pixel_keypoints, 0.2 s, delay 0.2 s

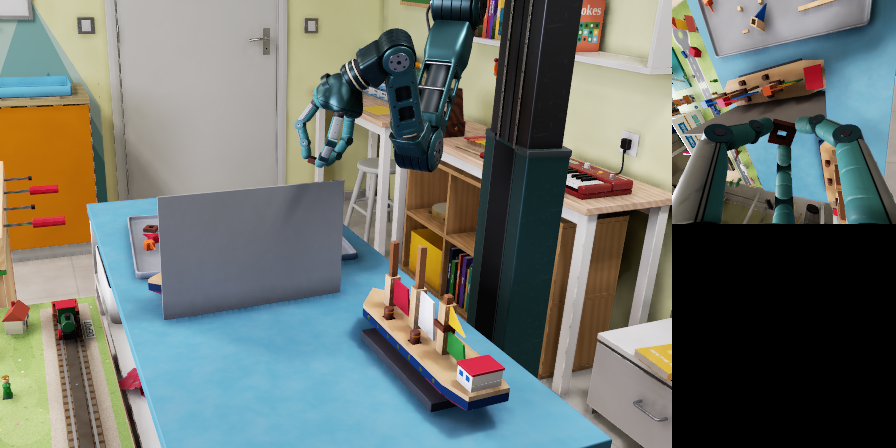R -33 -127 1368, -34 90 26, 89 40 -23, 31, tips 0 -23 152, 21 12 152, -20 12 152. Base. Camera 624, 3 -94 -34

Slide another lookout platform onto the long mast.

R525308431496402425516411432t500509497i487492494m512494495 B500500500
